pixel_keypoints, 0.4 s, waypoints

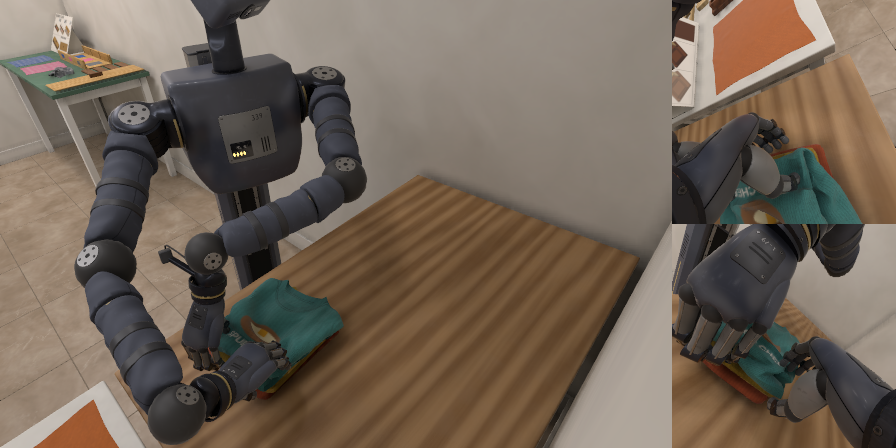R -139 283 746, 21 58 79, 44 -77 45, 50, tips 15 14 124, 21 79 125, 4 79 125, -12 80 122, -27 82 109. L -241 241 813, 19 57 80, 39 -79 47, 46, tips 15 -16 124, 21 -77 125, 4 -77 125, -13 -77 121, -27 -80 110. Base. Camera 1509, -5 -81 -59

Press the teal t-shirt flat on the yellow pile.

R397689490412751488433694493t500500500i500501500m500501500r500501500l500500500 L349638491387649494368698490t500500500i500499500m500499500r500499500l500500500 B500500500
